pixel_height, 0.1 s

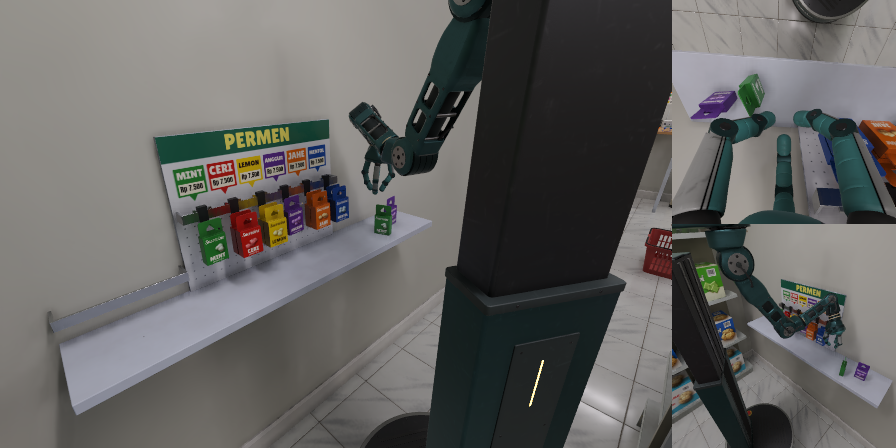R 127 306 1050, -7 99 8, -95 -4 -30, 26, tips 0 -21 153, 19 11 153, -18 11 153. Base. Camera 508, -1 38 92, 100 3 0

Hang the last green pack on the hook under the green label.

R382191173497518504500t500501500i501500500m500500500 B500500500
